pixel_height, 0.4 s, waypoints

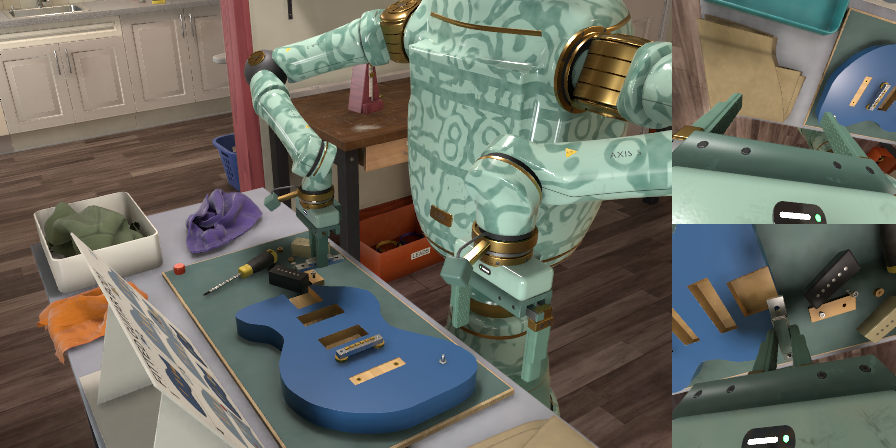R -54 624 1113, 0 100 0, -41 0 91, 19. L 172 469 623, 0 100 0, -50 -1 87, 110. Base. Camera 733, -1 44 90, 100 3 0

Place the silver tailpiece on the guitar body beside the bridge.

R343295110500495500482 L493340264500500500500 B500500500
